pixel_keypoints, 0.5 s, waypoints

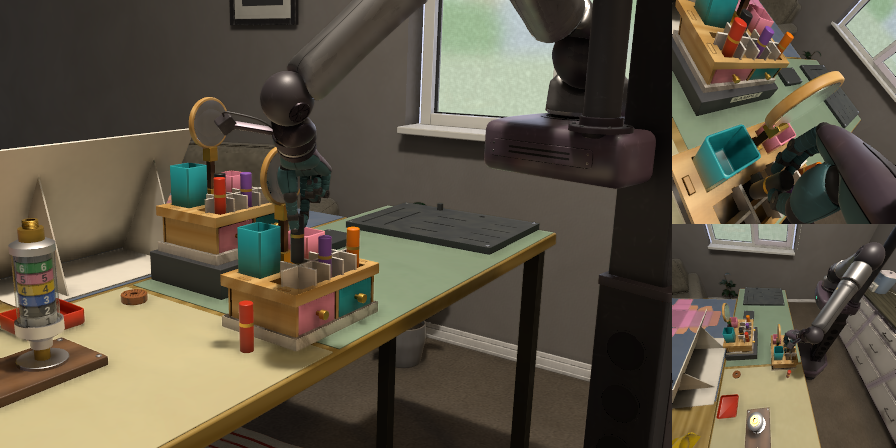R -64 -6 1193, 1 97 25, 14 -25 96, 15, tips 15 29 124, 24 58 126, 7 60 126, -10 43 56, -22 42 51. Base. Camera 452, 1 -97 -24

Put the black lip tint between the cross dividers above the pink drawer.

R458416508459525513461521501t501513496i499493498m500493497r500499500l501499501
